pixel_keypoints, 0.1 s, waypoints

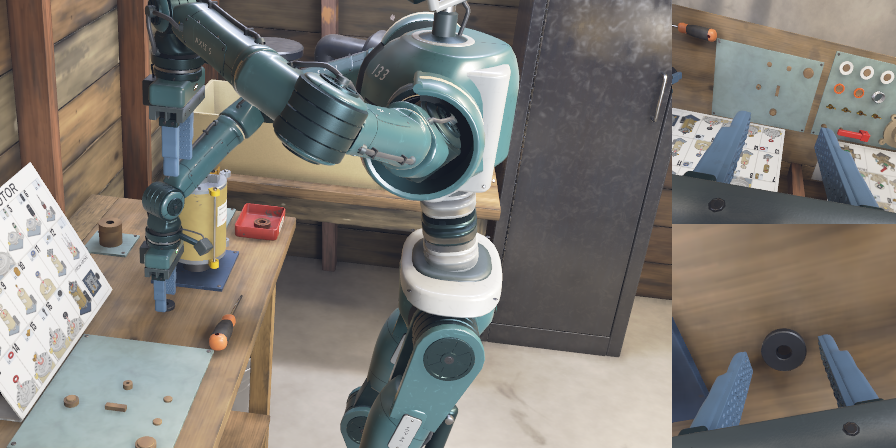R -335 143 1714, -7 89 45, -10 44 -89, 56. L -221 -92 1219, -8 90 44, -12 43 -90, 55. Base. Camera 921, 7 -90 -43

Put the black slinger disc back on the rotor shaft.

R329533502335597502324627502 L342277499335416500350387500 B500501500
